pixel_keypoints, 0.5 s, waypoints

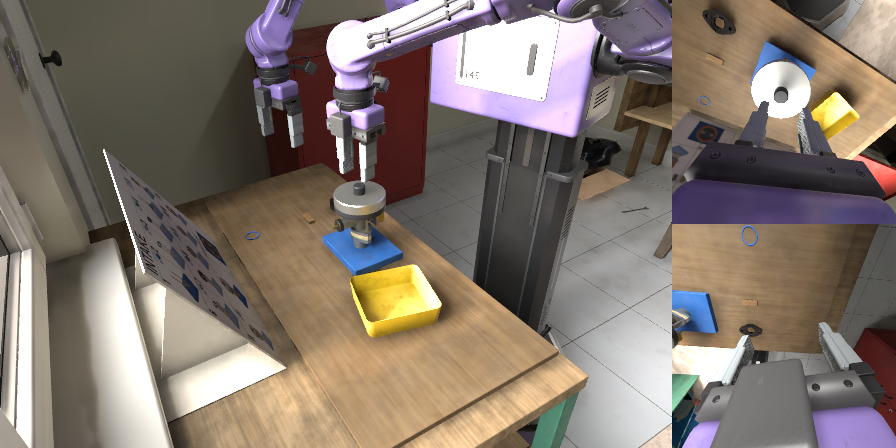R -121 -200 1068, 6 83 55, -70 -36 62, 94. L 39 -100 871, 6 83 55, 70 36 -61, 42. Base. Camera 606, -6 -83 -55

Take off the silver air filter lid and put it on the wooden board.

L520349537 B500500500
